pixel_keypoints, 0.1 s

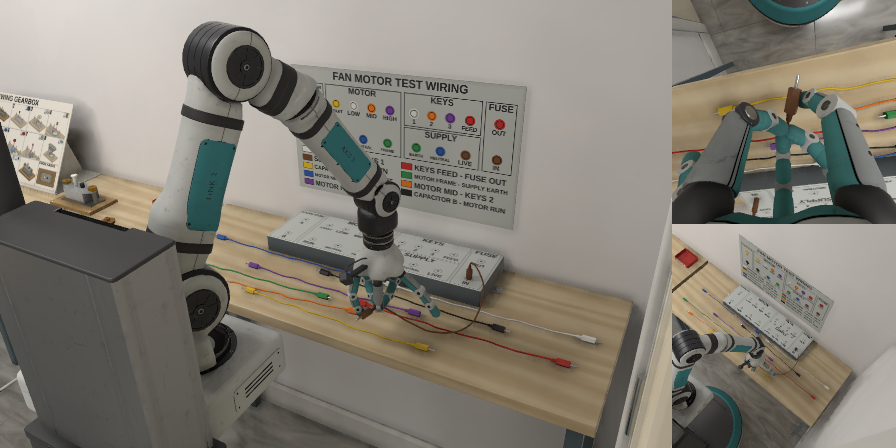R 91 169 1268, 6 88 47, 11 -47 88, 0, tips 0 -6 135, 35 -12 152, 5 5 135, -5 5 136, -111 -36 130. Base. Camera 814, -5 -88 -46

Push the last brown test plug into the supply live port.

R545524501550605498552593504t500519480i497501500m487485483r513484482l500500499 B500500500
